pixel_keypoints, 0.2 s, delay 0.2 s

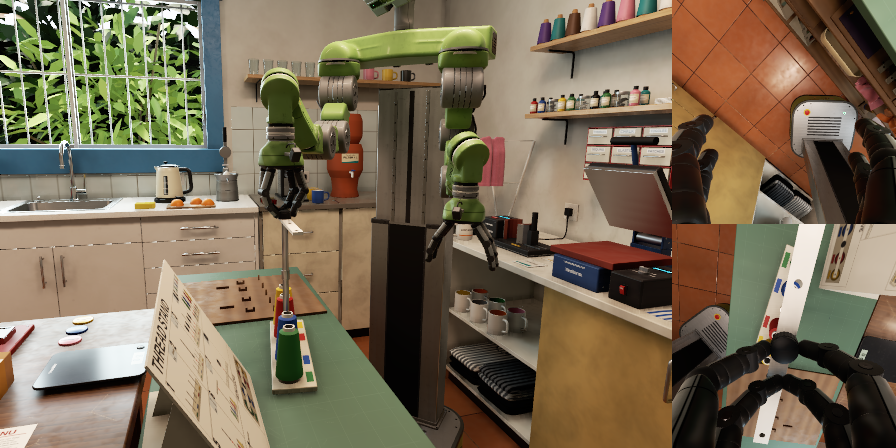R -119 -31 986, -1 98 18, -87 8 -49, 23, tips 19 -18 147, 18 20 146, -18 4 146, -18 -7 146. L 299 84 1073, -1 98 18, -88 -9 47, 126, tips 18 74 147, 18 -74 147, -18 -74 147, -18 74 147. Base. Camera 484, 1 -98 -18

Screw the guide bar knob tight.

R442395497452476504434480491t500498500i500502500m500503500r500497500 L626477500594545500655557500 B500500500
